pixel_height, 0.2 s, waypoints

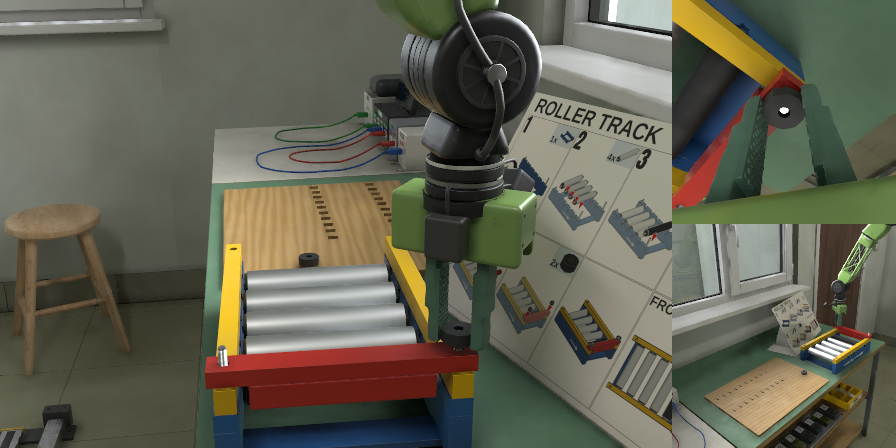R 102 323 613, 0 100 0, 87 0 -49, 28. Base. Camera 434, -1 32 95, 100 2 0

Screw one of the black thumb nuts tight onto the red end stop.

R457341111500542500472 B500500500
